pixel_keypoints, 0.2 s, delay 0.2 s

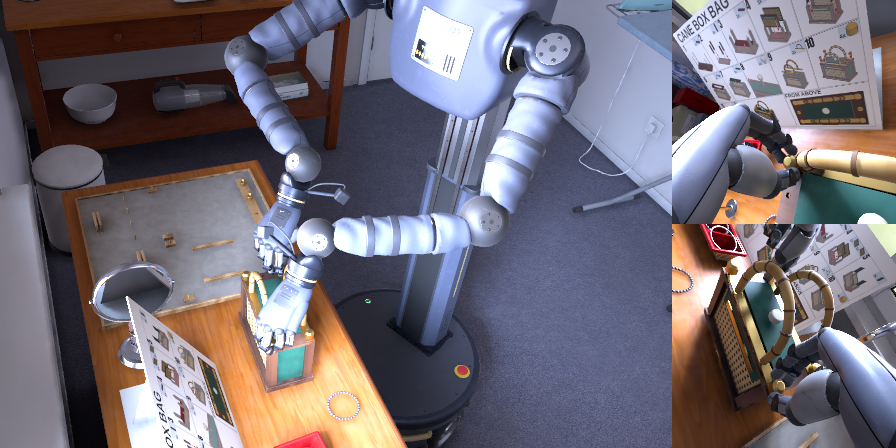R -117 87 1471, -9 74 66, -45 57 -69, 13, tips 15 32 125, 24 60 126, 6 60 126, -10 40 66, -21 39 59. L -118 220 1323, -9 74 66, 52 -53 67, 11, tips 15 -33 125, 24 -60 126, 7 -59 126, -10 -40 66, -22 -39 59. Base. Camera 1202, 9 -74 -67

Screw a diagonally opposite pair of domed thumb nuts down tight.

R446497501448557497440563504t501511496i499496498m500495497r500500496l501500496 L439608500442668497433675505t501492497i499505499m499504498r500500497l501500497 B500500500
